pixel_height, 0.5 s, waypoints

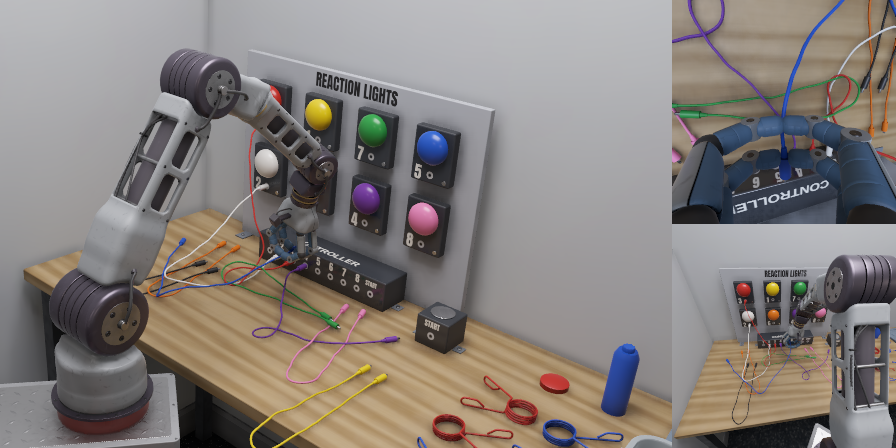R -53 779 1639, -19 97 16, -75 -25 61, 0, tips 19 -6 130, 18 5 130, -18 11 129, -18 -11 129. Base. Camera 893, 3 39 92, 100 -8 0

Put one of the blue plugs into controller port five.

R293277044501500501501t500520483i500470471m500471476r500529476
